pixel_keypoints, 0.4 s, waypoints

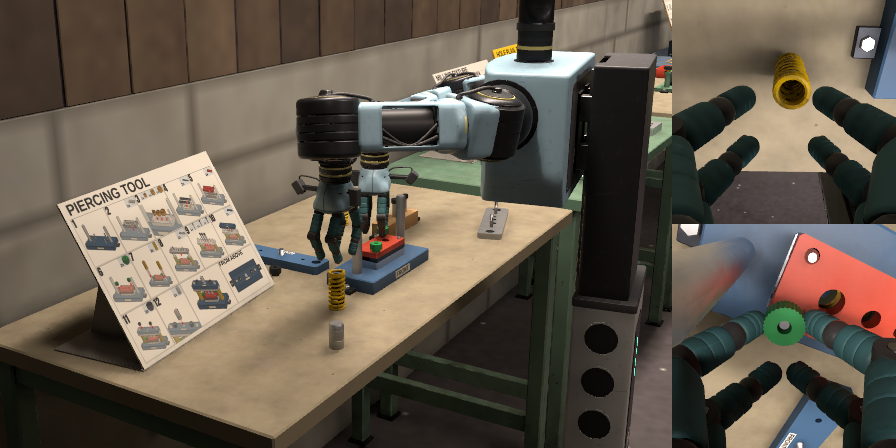R 82 7 1917, 1 95 30, -15 30 -94, 20, tips 18 -18 131, 19 18 131, -19 9 128, -19 -9 128. L 1 49 1662, 2 95 30, 52 -26 81, 33, tips 19 25 131, 19 -25 131, -19 -25 131, -19 25 131. Base. Camera 665, -1 -95 -30

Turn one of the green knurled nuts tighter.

R537422500538498501536509498t500499500i500501500m500501500r500500500 L499443501508531502491544499t501499500i500500500m500500500r500500500 B500500500
